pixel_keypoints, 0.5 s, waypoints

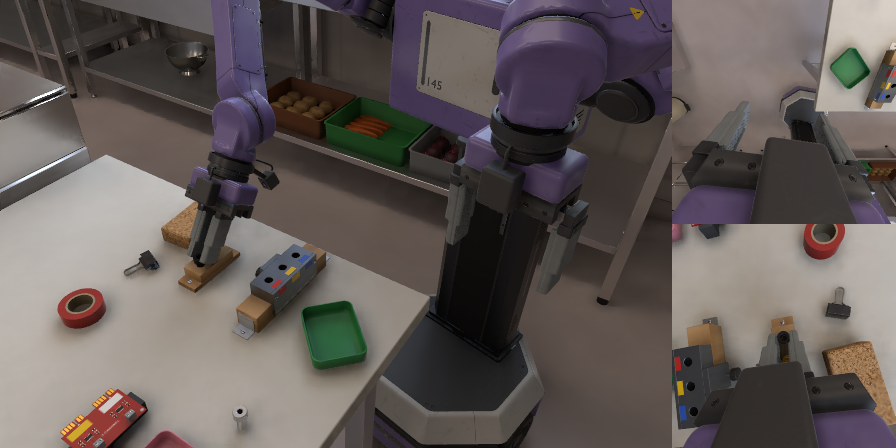R -204 43 859, -32 93 14, -82 -35 44, 17. L 167 28 561, 0 79 62, -71 -43 55, 94. Camera 608, 0 -78 -62

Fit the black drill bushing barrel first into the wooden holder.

R390431501380550497356531504 L688386500
